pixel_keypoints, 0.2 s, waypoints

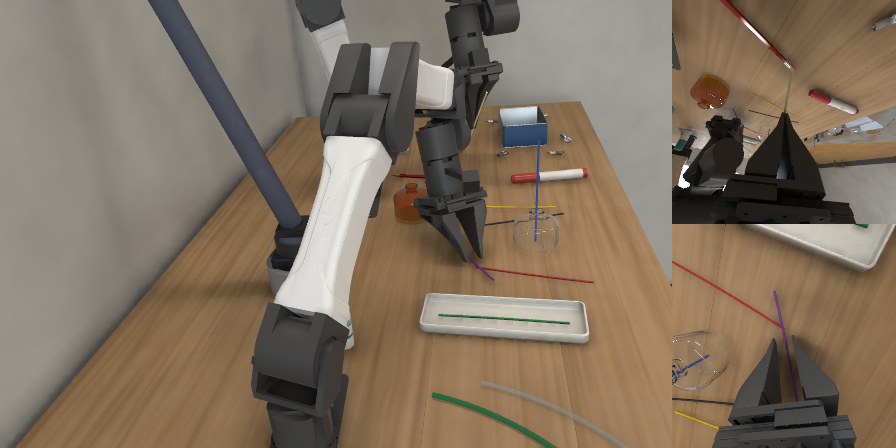R 202 42 865, 23 96 13, -95 25 -19, 21. L 251 -187 1076, 20 98 5, 97 -20 13, 2. Camera 1276, -13 -88 -46

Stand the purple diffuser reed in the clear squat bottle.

R617427503646538501621548501 L622252500638347500629350500
